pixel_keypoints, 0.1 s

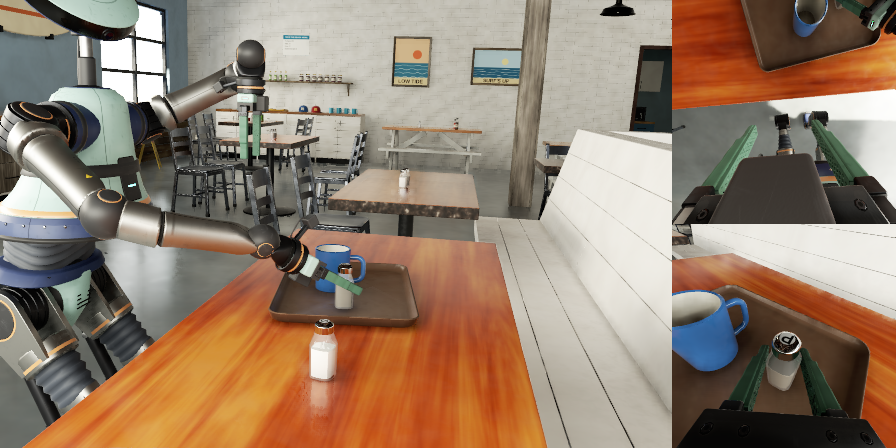R 28 130 1306, 74 42 52, 48 20 -85, 44. L -207 -174 1494, -3 98 20, -19 19 -96, 80. Camera 439, 3 -98 -20

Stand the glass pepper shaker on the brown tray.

R469557500503582506522599493 L414316500
